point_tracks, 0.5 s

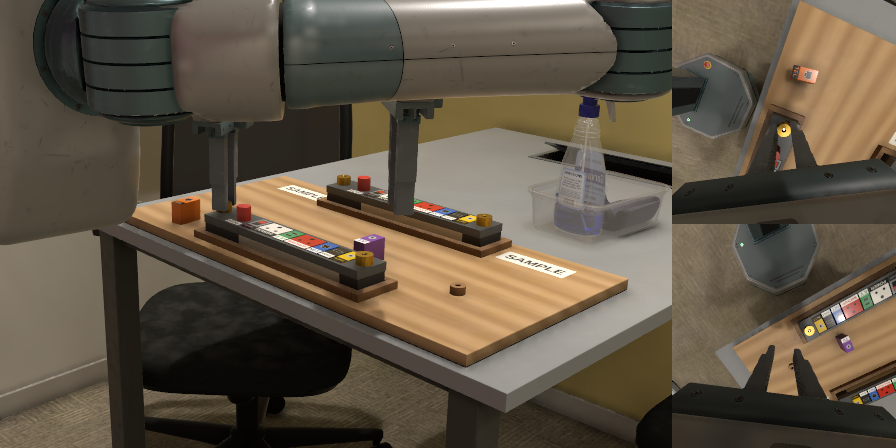R 83 -30 1191, -2 95 30, -11 -30 95, 34. L -178 -38 1481, -2 95 31, 28 -29 92, 23. Camera 497, 2 -95 -30
0: (403.7, 106.7, 1.154)
1: (403.5, 205.4, 1.165)
2: (395.9, 193.7, 1.216)
10: (222.3, 125.0, 1.444)
11: (228.4, 195.5, 1.500)
12: (217.9, 202.7, 1.461)

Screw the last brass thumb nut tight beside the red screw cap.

0: (404.0, 106.7, 1.155)
1: (403.7, 205.3, 1.165)
2: (396.2, 193.6, 1.216)
10: (222.0, 125.7, 1.443)
11: (234.9, 200.1, 1.480)
12: (211.3, 199.6, 1.480)
